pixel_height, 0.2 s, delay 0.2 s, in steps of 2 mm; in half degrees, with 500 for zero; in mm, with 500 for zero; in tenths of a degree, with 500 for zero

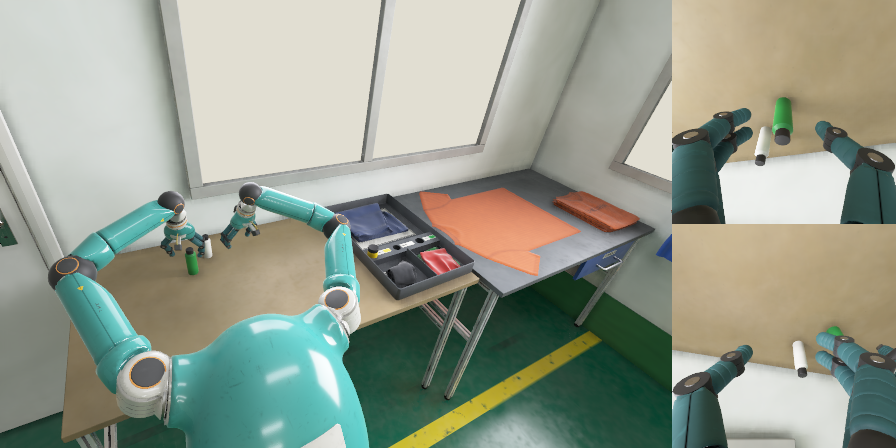R -289 776 1035, -29 93 24, -64 0 -77, 70, tips 0 -44 146, 12 43 147, -12 44 147. L -444 786 950, -5 97 25, -98 0 -21, 71, tips 0 44 146, 12 -44 147, -12 -43 147. Base. Camera 1727, 5 55 83, 100 -8 0

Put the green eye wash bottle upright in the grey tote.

R237237475500500500499t500500500i500500500m500500500 L187250459500500500492t500496500i500504500m500504500 B500500500
